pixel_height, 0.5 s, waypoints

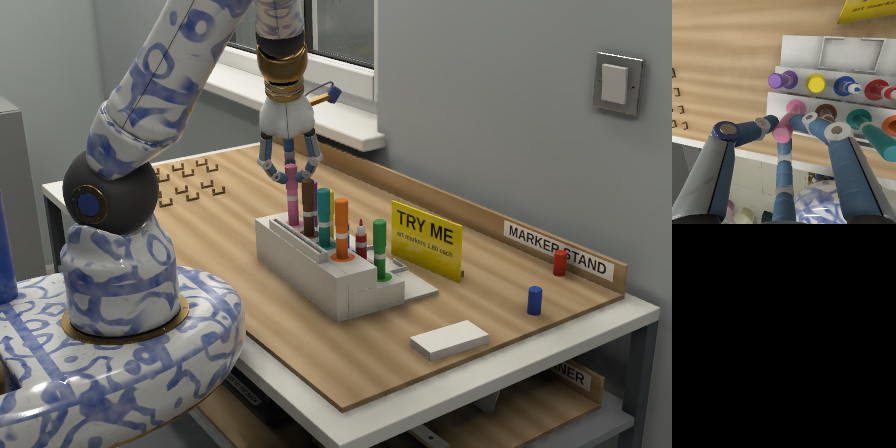R -81 435 1334, 1 95 31, 8 31 -95, 15, tips 0 -16 145, 14 8 146, -13 8 146. Base. Camera 612, -1 37 93, 100 2 0

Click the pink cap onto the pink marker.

R290178165500500500487t500499500i501500500m499500500 B500500500
